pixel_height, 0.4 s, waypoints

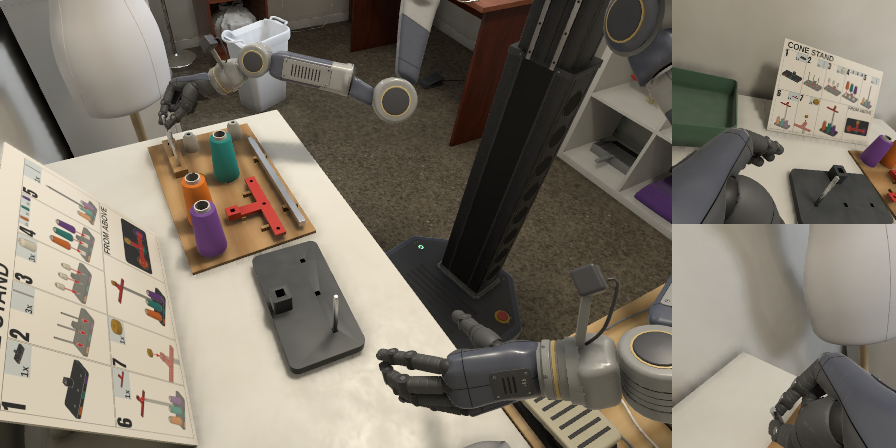R -351 550 826, -50 60 -62, -78 0 63, 0, tips 15 36 124, 17 54 126, 7 44 67, -9 40 59, -21 40 53. L 125 492 279, -43 57 70, 85 0 52, 96, tips 15 12 123, 21 -106 124, 4 -106 125, -13 -107 122, -28 -104 102. Base. Camera 663, 2 72 69, 100 -3 0

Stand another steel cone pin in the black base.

R163112132t502510497i502488495m500500497r500501498l500501498 L424337170 B500500500
